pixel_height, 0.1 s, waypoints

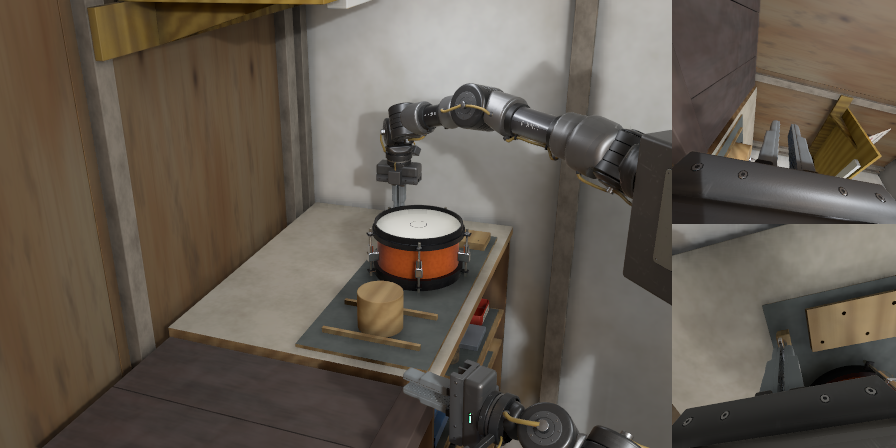R 145 732 1829, 0 100 0, 93 0 -37, 4. L 92 631 889, -78 2 63, -1 -100 1, 14. Camera 821, -1 39 92, 100 3 0

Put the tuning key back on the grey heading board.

R398206087499500500497 L413382189500499500500
